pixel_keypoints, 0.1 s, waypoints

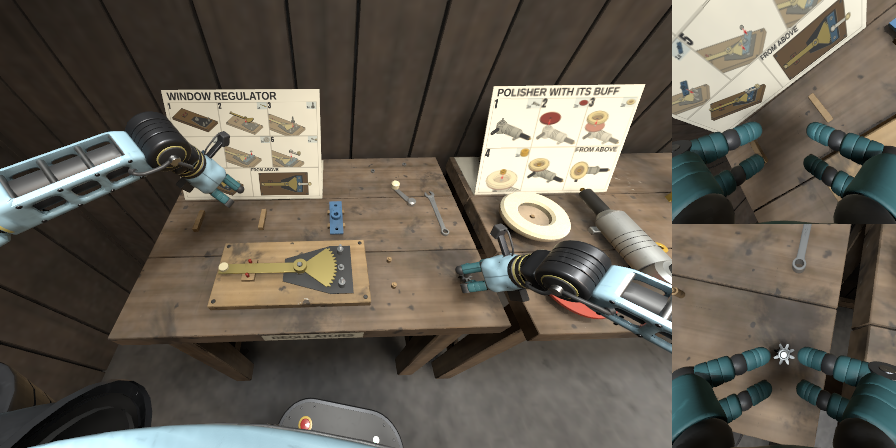R 314 112 589, -12 20 97, 97 -20 16, 23, tips 19 -19 109, 19 20 109, -19 20 109, -19 -20 109. L -270 -89 618, 2 17 98, 80 59 -12, 38, tips 19 27 112, 19 -27 111, -19 -27 112, -19 27 112. Base. Camera 1369, 0 -63 -77

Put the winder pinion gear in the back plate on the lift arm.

R677570499626575499645568501t500500500i500500500m500500500r500500500 L360416505397456504377433505t500500500i500499500m500500499r500500499 B500500500
